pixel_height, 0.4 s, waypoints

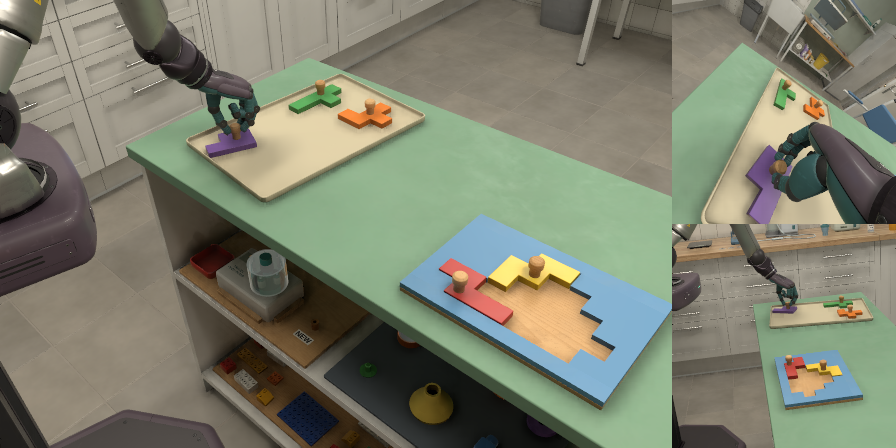R -221 632 1084, 0 100 0, 86 0 51, 15, tips 15 31 124, 24 61 125, 6 61 125, -10 40 64, -21 39 58. Base. Camera 676, -3 63 77, 100 4 0

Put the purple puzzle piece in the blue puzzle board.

R231107083500500500485t501509498i499494499m500497499r500500496l501501497
